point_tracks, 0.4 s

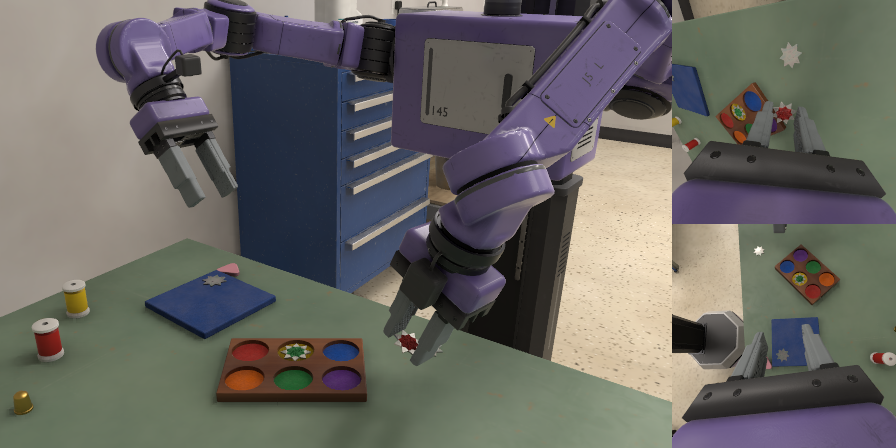R -163 -44 790, 49 87 -5, -54 25 -80, 50. L 79 120 647, -28 76 59, 62 61 -49, 32. Camera 1211, 1 -93 -38
0: (165.1, 108.5, 0.797)
1: (227.4, 183.2, 0.818)
2: (189.0, 194.5, 0.763)
10: (455.3, 253.9, 0.576)
11: (427.1, 353.9, 0.634)
12: (393.8, 319.5, 0.659)

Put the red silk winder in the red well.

0: (156.0, 164.6, 0.820)
1: (233.0, 212.8, 0.804)
2: (191.7, 226.4, 0.751)
10: (406.4, 255.3, 0.591)
11: (339.0, 304.5, 0.676)
12: (322.3, 264.5, 0.679)
